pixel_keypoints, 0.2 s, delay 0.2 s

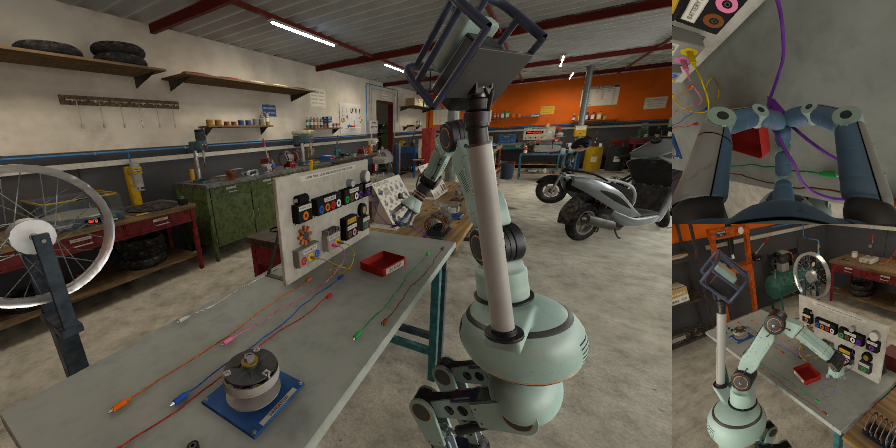R 280 5 1413, -55 81 21, 83 52 19, 1, tips 0 -6 130, 9 4 133, -9 4 133. Base. Camera 1333, -5 -96 -28

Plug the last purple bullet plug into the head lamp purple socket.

R574449504557478521559480518t500505497i488495491m511495491 B500500500
